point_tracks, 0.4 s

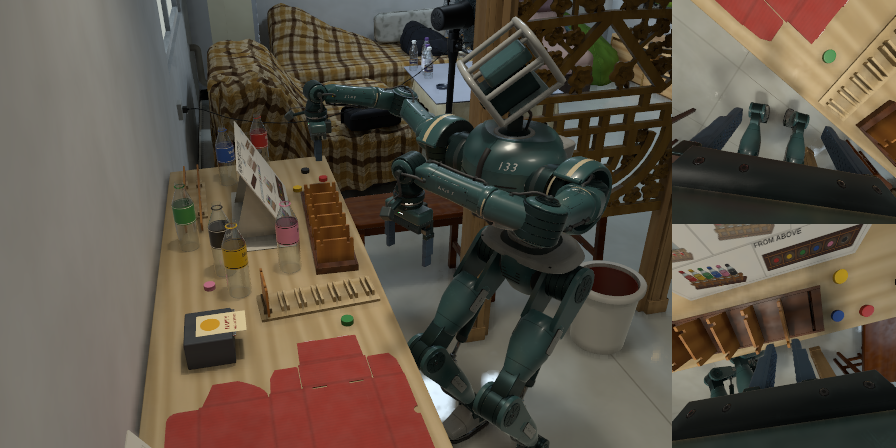R -57 -220 2025, 3 88 48, -14 -47 87, 22. L 167 61 1466, 4 88 48, -61 -36 71, 110. Base. Camera 971, -4 -88 -48
0: (315.4, 118.5, 1.967)
1: (318.0, 156.9, 2.006)
2: (316.5, 151.9, 2.043)
10: (407.8, 203.1, 1.408)
11: (388.4, 238.7, 1.512)
12: (427.0, 260.6, 1.420)
base: (0.000, 0.000, 0.000)

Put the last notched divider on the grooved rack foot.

0: (315.3, 118.7, 1.967)
1: (317.9, 157.0, 2.006)
2: (316.5, 152.0, 2.043)
10: (407.5, 202.9, 1.408)
11: (388.1, 238.5, 1.512)
12: (426.7, 260.4, 1.420)
base: (0.002, 0.007, 0.000)
